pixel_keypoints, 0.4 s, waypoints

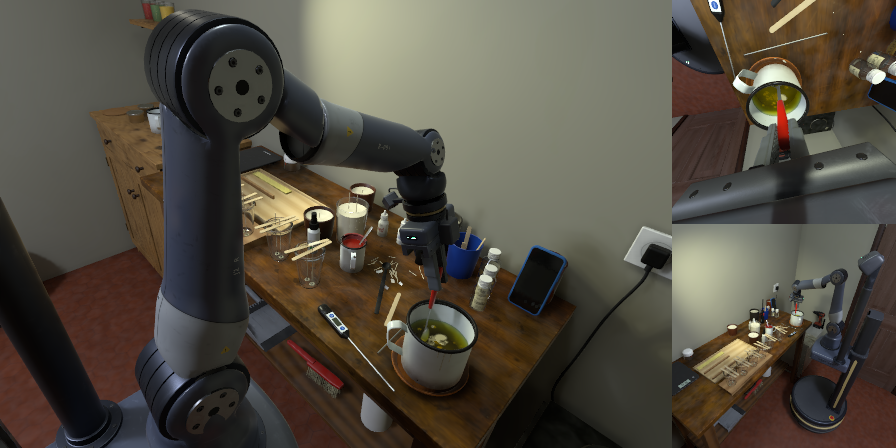R 176 96 655, 24 91 33, 61 -40 68, 15. Base. Camera 618, 4 -84 -54

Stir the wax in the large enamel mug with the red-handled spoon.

R612513427618621435624607429 B500500500
